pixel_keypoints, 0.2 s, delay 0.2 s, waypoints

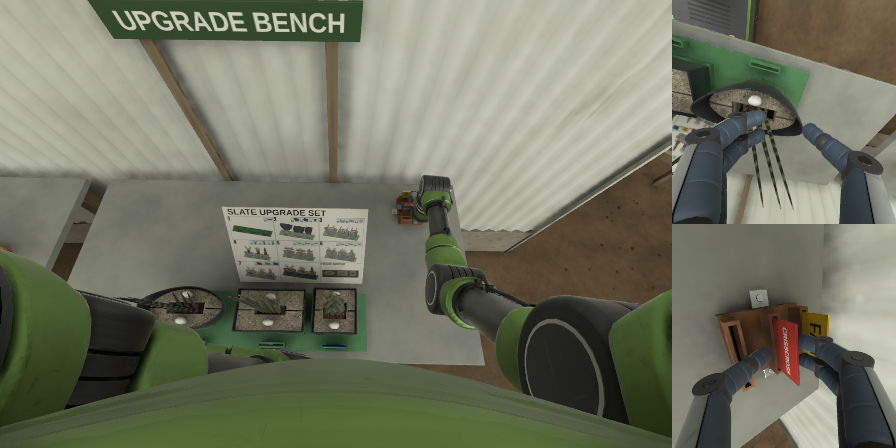R 282 -66 1065, 1 -15 99, 1 -99 -15, 27, tips 0 -22 145, 12 22 147, -12 22 147. L -499 261 686, -3 26 97, -99 13 -7, 40, tips 0 29 146, 12 -28 146, -12 -28 147. Base. Camera 995, 0 -43 -90

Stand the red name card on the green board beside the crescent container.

R585477500575479499576464501t500508498i500496501m500496501 L249673500276665500303660500t500499500i500499500m500499500 B500500500
